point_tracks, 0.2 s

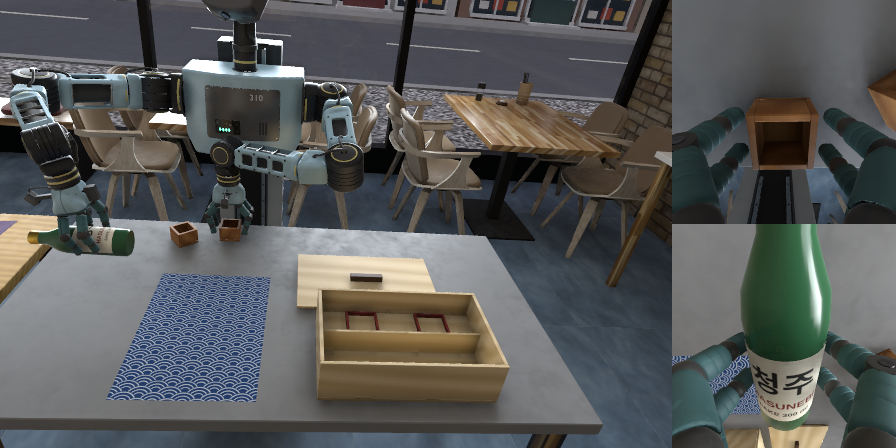R -524 33 993, 12 85 51, -6 -51 86, 53, tips 19 -33 130, 19 36 131, -19 35 131, -19 -34 131. L -293 6 1277, -9 86 50, -99 -5 -9, 67, tips 19 41 131, 19 -42 131, -19 -41 131, -19 41 131. Base. Camera 704, 8 -86 -50
0: (67.9, 188.9, 0.932)
1: (84.4, 247.8, 0.962)
2: (97.8, 229.6, 1.025)
3: (0.019, -0.033, 0.130)
4: (0.019, 0.036, 0.131)
5: (-0.019, 0.035, 0.131)
6: (-0.019, -0.034, 0.131)
10: (227.9, 186.2, 1.217)
11: (213.1, 224.5, 1.273)
12: (245.0, 226.0, 1.281)
13: (0.019, 0.041, 0.131)
14: (0.019, -0.042, 0.131)
15: (-0.019, -0.041, 0.131)
16: (-0.019, 0.041, 0.131)
base: (0.000, 0.000, 0.000)

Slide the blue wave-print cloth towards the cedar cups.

0: (67.8, 188.0, 0.931)
1: (85.6, 245.1, 0.967)
2: (96.4, 230.5, 1.018)
3: (0.019, -0.006, 0.123)
4: (0.019, -0.009, 0.113)
5: (-0.019, -0.008, 0.113)
6: (-0.019, 0.009, 0.113)
10: (226.0, 179.5, 1.186)
11: (206.0, 218.9, 1.240)
12: (248.4, 220.9, 1.251)
13: (0.019, 0.059, 0.131)
14: (0.019, -0.059, 0.131)
15: (-0.019, -0.059, 0.131)
16: (-0.019, 0.059, 0.131)
